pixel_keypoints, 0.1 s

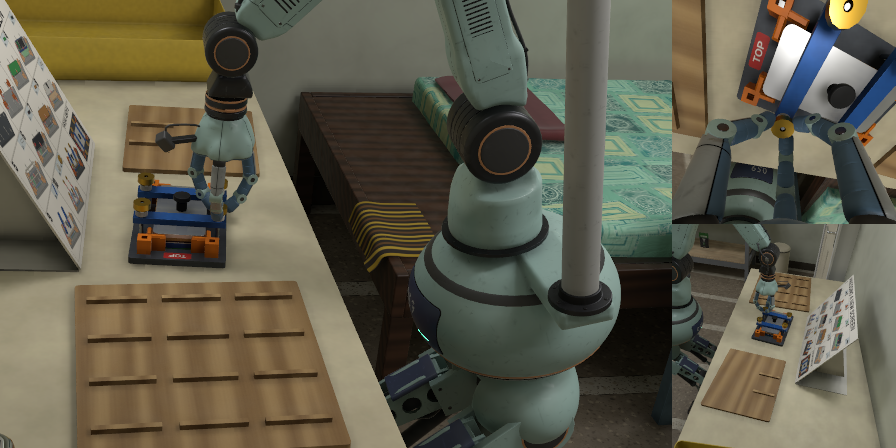R -173 -27 1640, -11 87 47, 3 -47 88, 19, tips 0 -19 146, 12 12 146, -13 11 146. Base. Camera 837, 11 -88 -47

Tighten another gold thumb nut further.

R388361499381476503385465495t501513494i483494492m509479490 B500500500
